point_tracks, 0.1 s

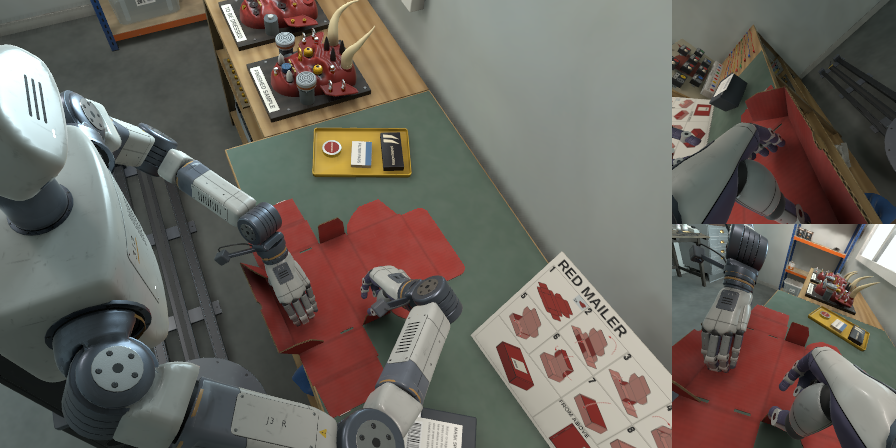R 70 167 1159, -33 57 75, -33 -81 48, 12, tips 15 27 124, 15 66 125, 6 43 74, -10 40 66, -21 39 59. L -106 180 1247, 10 49 87, -45 -75 48, 90, tips 15 5 125, 21 -99 125, 4 -99 125, -13 -100 122, -27 -97 106. Camera 1181, 0 -54 -84
0: (390.3, 272.6, 1.069)
1: (370.3, 307.5, 1.151)
2: (364.9, 294.4, 1.166)
3: (0.015, 0.027, 0.124)
4: (0.015, 0.066, 0.125)
5: (0.006, 0.043, 0.074)
6: (-0.010, 0.040, 0.066)
7: (-0.021, 0.039, 0.059)
10: (279.2, 280.1, 1.143)
11: (279.7, 281.6, 1.273)
12: (299.1, 320.8, 1.221)
13: (0.015, 0.005, 0.125)
14: (0.021, -0.099, 0.125)
15: (0.004, -0.099, 0.125)
16: (-0.013, -0.100, 0.122)
17: (-0.027, -0.097, 0.106)

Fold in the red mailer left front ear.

0: (397.3, 272.8, 1.075)
1: (375.7, 308.6, 1.154)
2: (370.1, 295.6, 1.170)
3: (0.015, 0.028, 0.125)
10: (278.0, 286.8, 1.148)
11: (279.0, 287.6, 1.279)
12: (298.1, 326.7, 1.226)
16: (-0.012, -0.100, 0.122)
17: (-0.028, -0.099, 0.105)
